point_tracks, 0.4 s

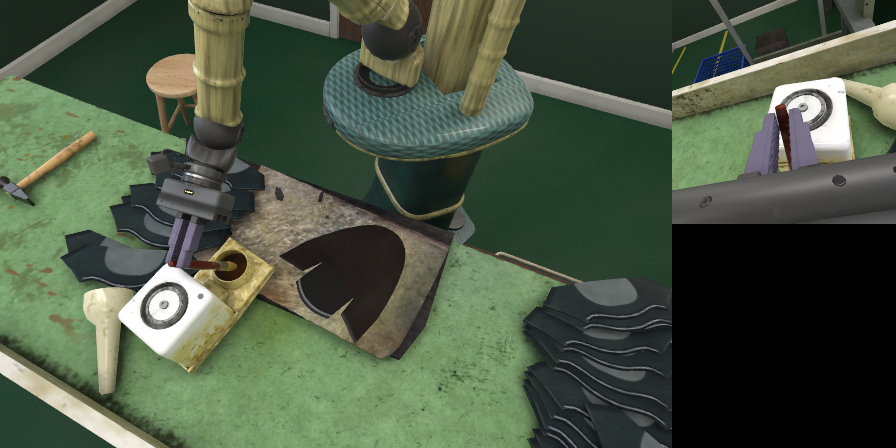R -253 56 620, -27 96 -7, -92 -24 30, 12. Camera 758, 0 -55 -84
0: (199.8, 186.6, 0.629)
1: (185.8, 260.2, 0.616)
2: (170.1, 255.0, 0.625)

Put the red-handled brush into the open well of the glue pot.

0: (202.0, 193.0, 0.642)
1: (186.3, 264.3, 0.633)
2: (176.6, 261.0, 0.639)
